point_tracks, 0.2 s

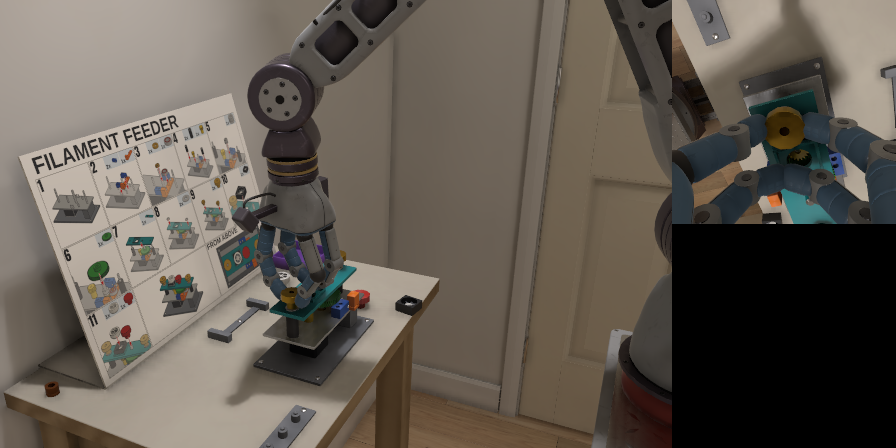R -44 81 822, 4 91 41, -75 -24 61, 18, tips 18 -16 145, 18 18 145, -18 4 140, -18 -5 140. Base. Camera 495, -1 -93 -37
0: (294.3, 199.4, 0.773)
1: (311.8, 291.2, 0.810)
2: (290.1, 282.2, 0.834)
3: (0.018, -0.016, 0.145)
4: (0.018, 0.018, 0.145)
5: (-0.018, 0.004, 0.140)
6: (-0.018, -0.005, 0.140)
base: (0.000, 0.000, 0.000)

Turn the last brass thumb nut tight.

0: (294.3, 197.6, 0.773)
1: (307.5, 288.2, 0.814)
2: (294.8, 282.3, 0.829)
3: (0.018, 0.028, 0.112)
4: (0.018, -0.040, 0.092)
5: (-0.018, -0.038, 0.100)
6: (-0.018, 0.038, 0.099)
